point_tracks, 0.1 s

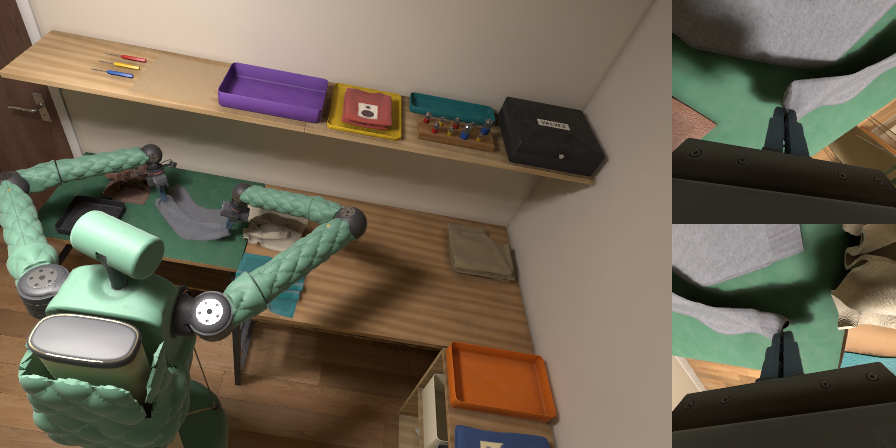R -462 8 1902, -43 62 66, 90 27 34, 3. L -763 -115 1952, 3 83 55, 60 42 -68, 4. Base. Camera 1547, 15 -67 -73
0: (235.8, 207.0, 1.823)
1: (225.4, 224.1, 1.898)
2: (230.5, 225.4, 1.906)
10: (155.7, 172.7, 1.886)
11: (163.6, 198.0, 1.944)
12: (161.7, 196.0, 1.960)
base: (0.000, 0.000, 0.000)

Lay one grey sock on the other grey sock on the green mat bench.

0: (236.9, 204.3, 1.828)
1: (226.0, 221.3, 1.902)
2: (231.3, 222.8, 1.910)
10: (156.3, 170.2, 1.890)
11: (164.3, 195.6, 1.948)
12: (162.4, 193.6, 1.964)
